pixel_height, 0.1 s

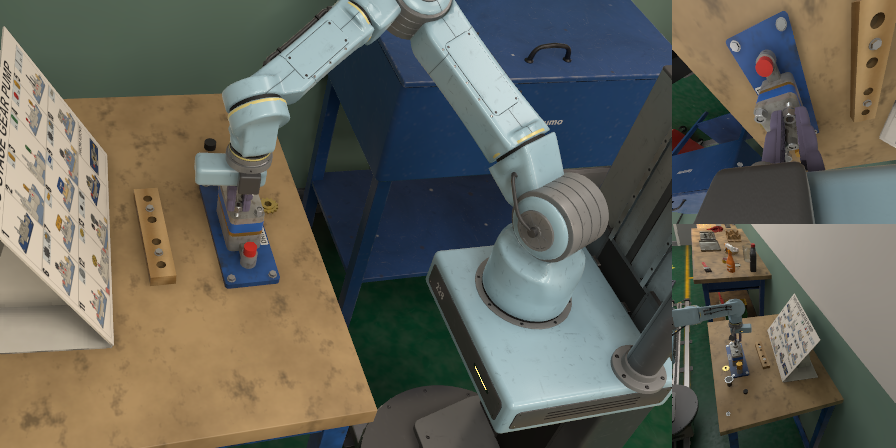R 21 960 1003, 0 100 1, -99 0 -15, 12. Camera 1071, 12 69 71, 98 -17 0

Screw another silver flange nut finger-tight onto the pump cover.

R241204107500500500488
